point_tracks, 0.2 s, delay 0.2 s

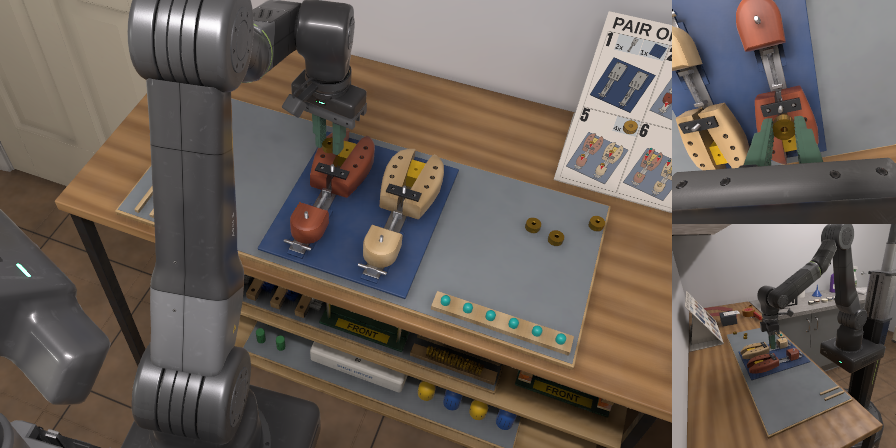R -11 -135 1217, 0 63 78, -86 -39 32, 22. Base. Camera 993, 0 -63 -78
0: (327.6, 85.4, 1.124)
1: (339.6, 145.9, 1.210)
2: (317.6, 136.9, 1.224)
base: (0.000, 0.000, 0.000)

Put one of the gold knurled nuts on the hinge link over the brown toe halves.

0: (330.5, 87.1, 1.124)
1: (336.8, 144.8, 1.215)
2: (325.6, 141.1, 1.220)
